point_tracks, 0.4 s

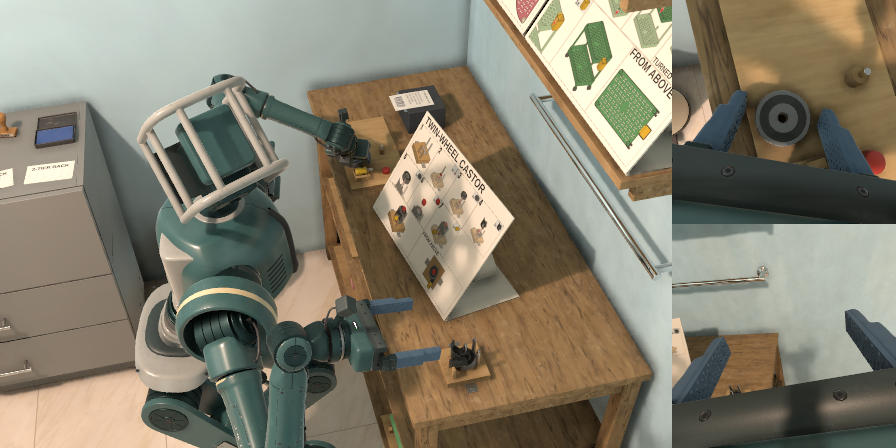R 130 165 1292, 96 -9 27, 28 55 -79, 110. L 50 -184 2256, 19 17 97, 97 12 -21, 68. Base. Camera 1436, -5 -73 -68
0: (344.7, 337.4, 1.259)
1: (403.0, 301.7, 1.343)
2: (432.6, 355.0, 1.240)
10: (345.3, 144.9, 2.140)
11: (368.8, 158.1, 2.247)
12: (337.6, 154.7, 2.266)
base: (0.000, 0.000, 0.000)

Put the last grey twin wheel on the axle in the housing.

10: (345.3, 145.2, 2.139)
11: (359.8, 157.3, 2.251)
12: (346.4, 155.9, 2.259)
base: (0.000, 0.000, -0.001)
